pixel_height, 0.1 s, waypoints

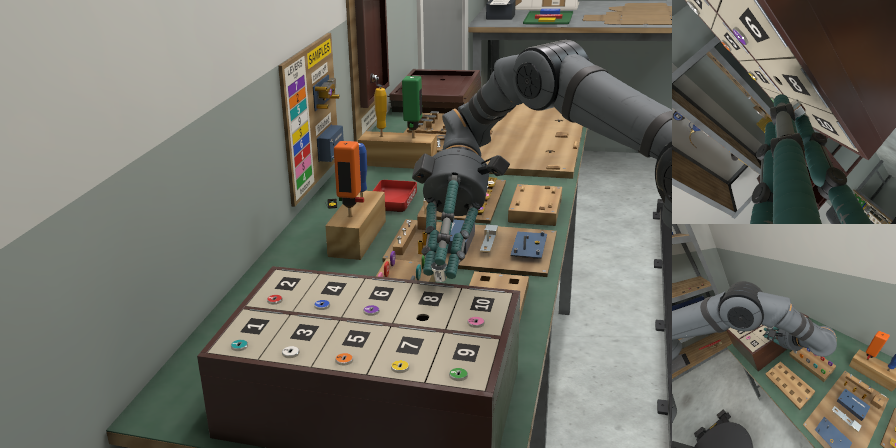R 119 577 1107, -25 41 -88, 2 91 42, 23. Base. Camera 755, -3 41 91, 100 6 0

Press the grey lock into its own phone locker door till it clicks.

R431275169489500504497 B500500500
